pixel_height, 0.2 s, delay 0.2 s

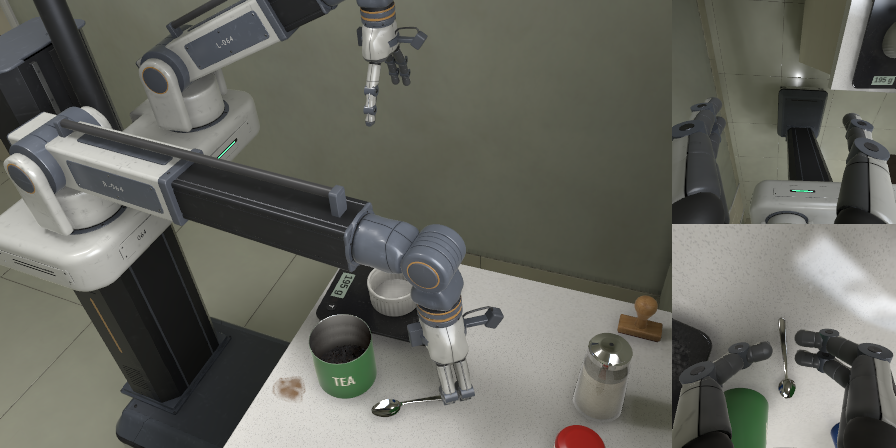R 62 787 543, 5 100 -5, 17 -6 -98, 21, tips 0 -20 130, 12 18 131, -12 18 131. L 16 583 1036, 1 100 0, -44 0 -90, 126, tips 0 75 145, 12 -74 147, -12 -74 147. Camera 827, -9 65 76, 99 13 0

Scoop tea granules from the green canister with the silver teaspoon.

R448392009500499501501t500499500i500500500m500500500 L385096244
